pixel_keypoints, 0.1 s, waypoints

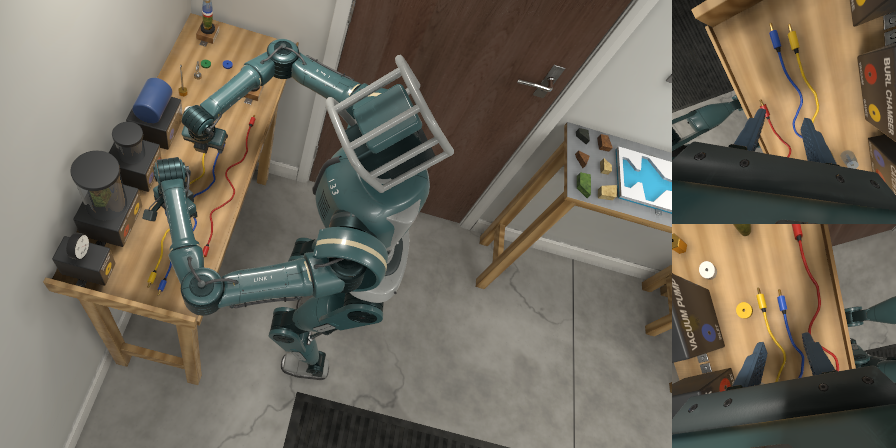R -362 -224 1621, -6 17 98, 96 27 2, 50. L -406 6 1456, -12 60 79, -72 -60 34, 50. Base. Camera 2318, 18 -48 -86

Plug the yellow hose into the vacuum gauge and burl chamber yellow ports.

R363366515360370514382380515 L333470519322517500344533505 B500500501
